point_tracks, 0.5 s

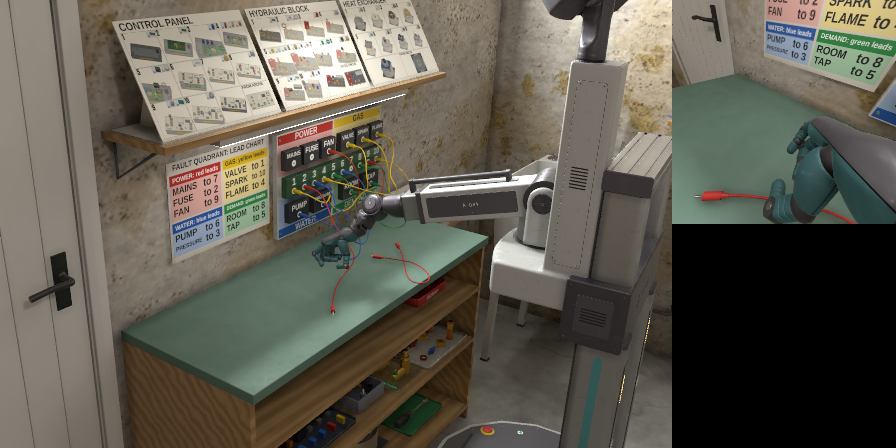R -18 135 2208, -14 98 -11, -94 -10 33, 20, tips 16 21 105, 17 75 105, 6 36 86, -9 31 78, -18 32 70. Base. Camera 1027, 2 -93 -37
0: (334.4, 228.6, 2.221)
1: (335.2, 268.8, 2.201)
2: (322.7, 267.3, 2.214)
3: (0.016, 0.021, 0.105)
4: (0.017, 0.075, 0.105)
5: (0.006, 0.036, 0.086)
6: (-0.009, 0.031, 0.078)
7: (-0.018, 0.032, 0.070)
base: (0.000, 0.000, 0.000)

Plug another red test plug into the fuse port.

0: (329.8, 249.5, 2.191)
1: (337.3, 289.7, 2.173)
2: (323.8, 290.0, 2.173)
6: (-0.008, 0.031, 0.077)
7: (-0.018, 0.033, 0.070)
